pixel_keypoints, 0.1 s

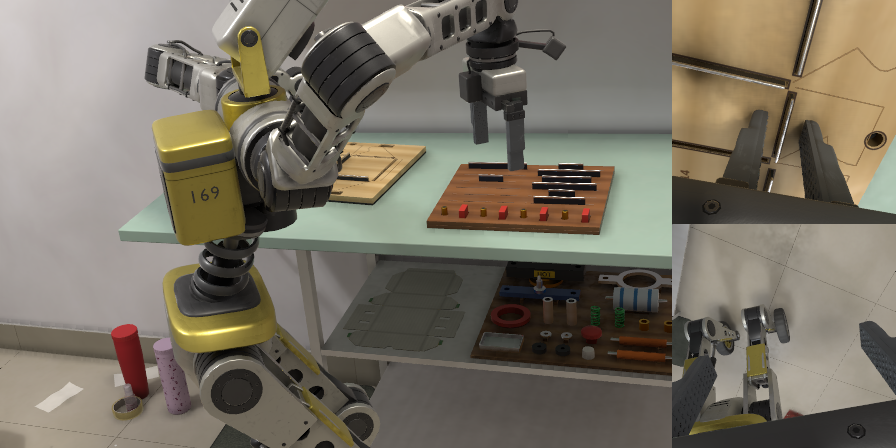R 226 -107 1349, 12 90 41, 25 37 -89, 110. L -57 -117 2175, 12 91 41, -44 42 -80, 26. Base. Camera 811, -12 -90 -41

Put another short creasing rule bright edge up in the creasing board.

L467342499 B500500500
